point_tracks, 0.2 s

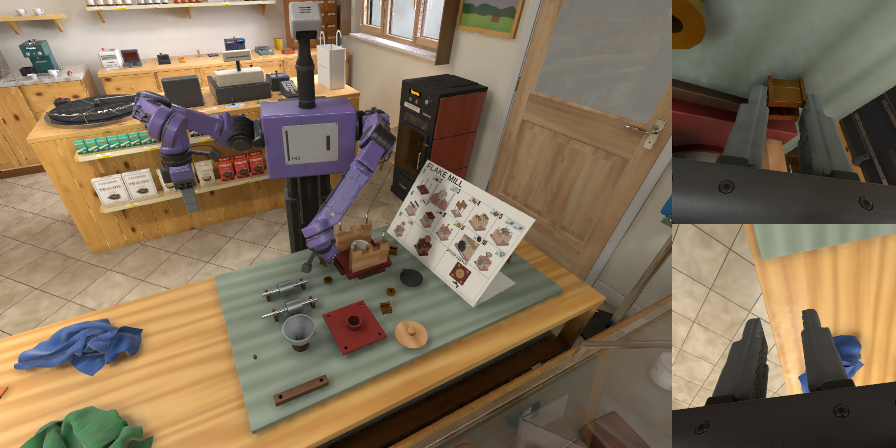R -380 -53 907, 1 81 59, 41 54 -74, 30. L -34 116 1146, 7 44 90, -77 -55 33, 27. Base. Camera 816, -1 -81 -59
0: (178.3, 161.5, 0.836)
1: (189.9, 198.4, 0.926)
2: (191.9, 207.7, 0.889)
10: (320.8, 244.0, 1.038)
11: (319.3, 253.7, 1.154)
12: (330.1, 261.9, 1.138)
base: (0.000, 0.000, 0.000)

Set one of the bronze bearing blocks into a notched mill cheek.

0: (177.9, 161.8, 0.836)
1: (189.7, 198.7, 0.925)
2: (191.6, 208.0, 0.889)
10: (321.2, 239.5, 1.030)
11: (321.8, 252.7, 1.140)
12: (326.7, 255.9, 1.134)
